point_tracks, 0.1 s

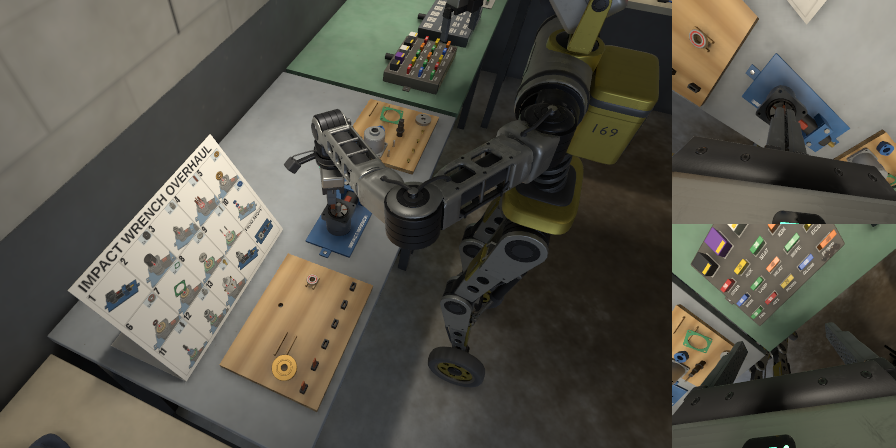R 376 -594 1383, 0 62 79, 81 -46 36, 110. L -11 -62 1048, 1 61 79, -10 -78 61, 2. Base. Camera 911, 0 -62 -79
0: (466.3, -10.0, 1.288)
1: (441.9, 36.5, 1.359)
2: (472.1, 23.7, 1.406)
10: (329.6, 159.1, 0.953)
11: (330.0, 193.0, 1.054)
12: (330.8, 200.1, 1.041)
base: (0.000, 0.000, 0.000)

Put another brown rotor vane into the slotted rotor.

0: (466.4, -10.1, 1.288)
1: (442.0, 36.4, 1.359)
2: (472.1, 23.6, 1.406)
10: (330.2, 159.4, 0.955)
11: (330.0, 193.9, 1.055)
12: (330.9, 200.3, 1.043)
